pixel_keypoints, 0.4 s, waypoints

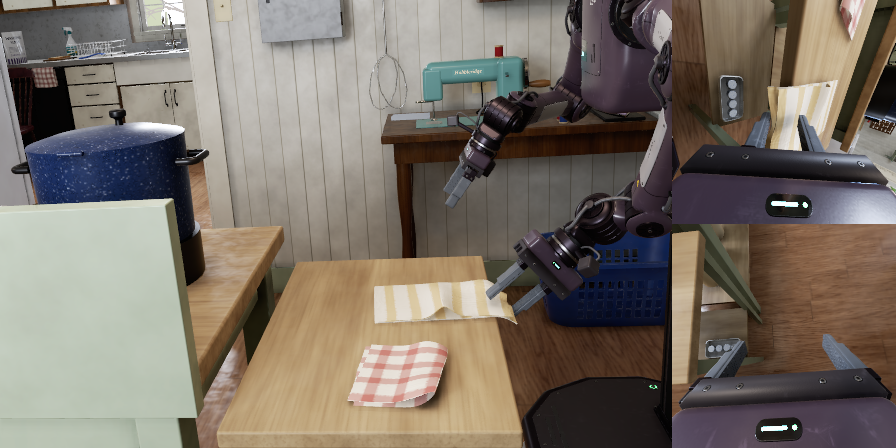R 259 -66 1622, -49 81 31, 11 -30 95, 110. L 281 130 1206, -71 67 24, -71 -69 -18, 40. Camera 1224, -8 -95 -29

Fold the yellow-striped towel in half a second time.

R642388500 L719540519655593519676625518
